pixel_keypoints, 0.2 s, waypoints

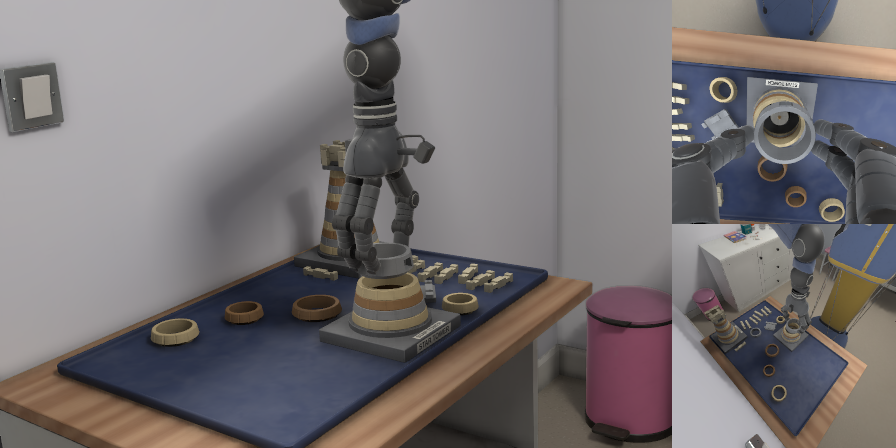R 66 33 1251, 7 96 27, -59 26 -77, 74, tips 0 -49 177, 15 48 178, -15 48 178. Base. Camera 515, -7 -96 -27

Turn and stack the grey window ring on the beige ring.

R545414506565525501533547512t500510499i500492500m500493500 B500500500
